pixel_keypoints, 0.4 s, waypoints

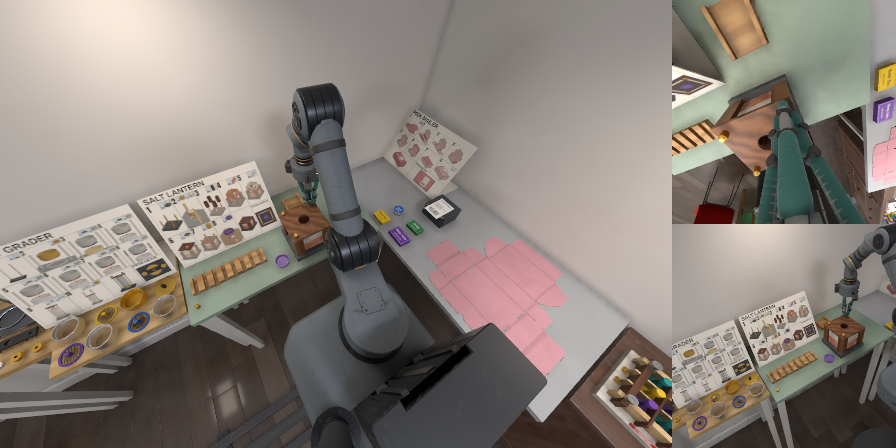R -104 -98 909, -1 58 81, 64 -62 45, 14. Base. Camera 840, 0 -59 -81

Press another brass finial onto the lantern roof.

R471434512472468514475463508 B500500500
